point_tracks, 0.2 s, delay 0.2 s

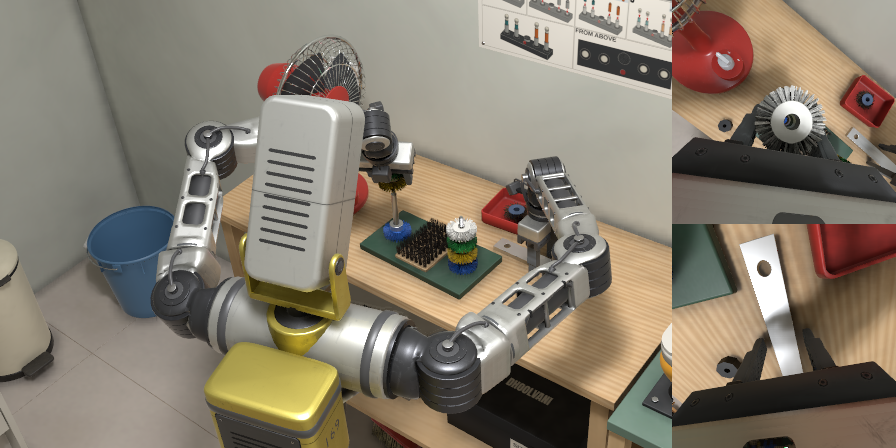R 406 72 1829, 12 78 62, 68 -52 52, 52. L 111 -92 1851, 21 36 91, 96 7 -25, 56. Base. Camera 1247, -11 -78 -62
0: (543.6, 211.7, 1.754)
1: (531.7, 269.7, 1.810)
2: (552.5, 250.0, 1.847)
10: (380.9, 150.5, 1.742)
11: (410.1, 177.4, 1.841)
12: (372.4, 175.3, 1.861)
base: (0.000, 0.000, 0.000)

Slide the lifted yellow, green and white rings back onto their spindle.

0: (543.5, 211.5, 1.754)
1: (531.7, 269.5, 1.810)
2: (552.5, 249.8, 1.847)
10: (382.1, 164.7, 1.761)
11: (408.5, 190.4, 1.862)
12: (376.1, 188.5, 1.879)
